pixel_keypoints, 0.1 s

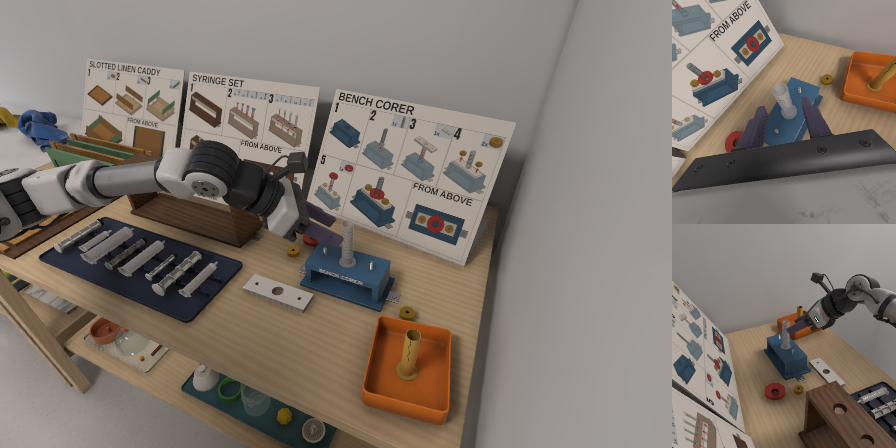R -9 10 631, 76 39 52, 23 58 -78, 47. Base. Camera 529, -1 -80 -60

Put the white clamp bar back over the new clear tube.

R425465511481494504485532496 B500500500
